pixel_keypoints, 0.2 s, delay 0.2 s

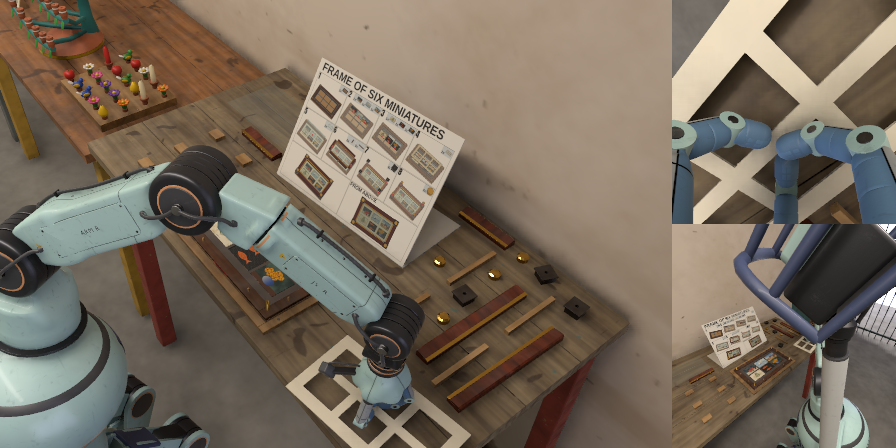R 66 316 1194, -7 66 75, 52 -61 59, 7, tips 0 -19 133, 3 1 130, -10 8 132. Base. Camera 1075, 1 -72 -69

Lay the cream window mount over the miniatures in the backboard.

R524645511514708512520696509t500505498i498500500m503495498 B500500500
